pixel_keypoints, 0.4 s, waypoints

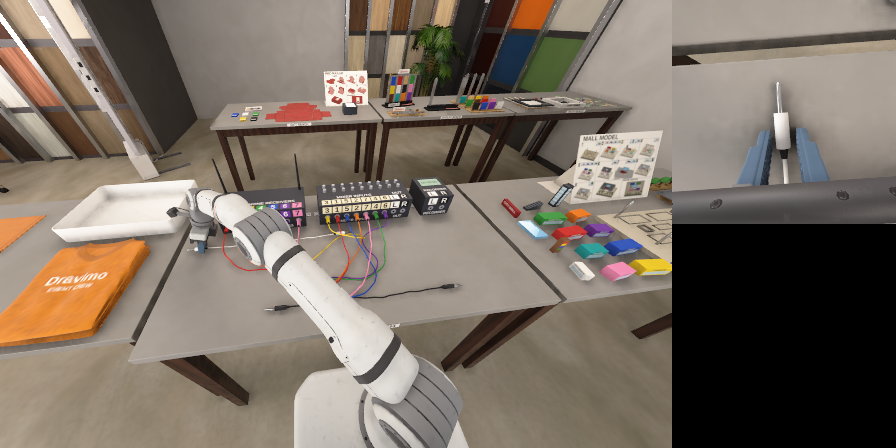R -495 85 833, -34 73 59, -16 -67 73, 23. Base. Camera 1491, 0 -74 -68

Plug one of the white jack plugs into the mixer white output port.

R366497502366536512368530492 B500500500
